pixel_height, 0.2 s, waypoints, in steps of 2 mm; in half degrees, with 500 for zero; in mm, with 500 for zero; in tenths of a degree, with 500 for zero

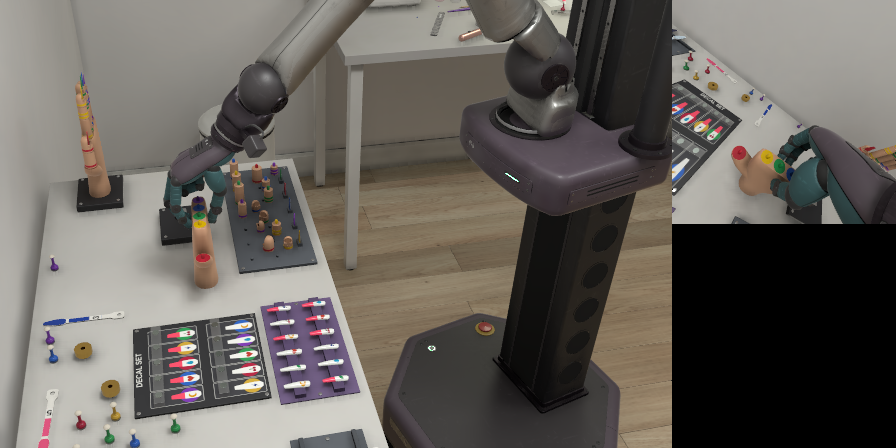R -209 742 1047, 0 100 0, -98 0 -21, 21, tips 16 28 124, 23 64 125, 6 64 125, -10 41 58, -21 40 53. Base. Camera 1629, 1 58 81, 100 -1 0

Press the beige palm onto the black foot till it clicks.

R198213447500500500485t501520494i499492497m500490496r499501499l500501499
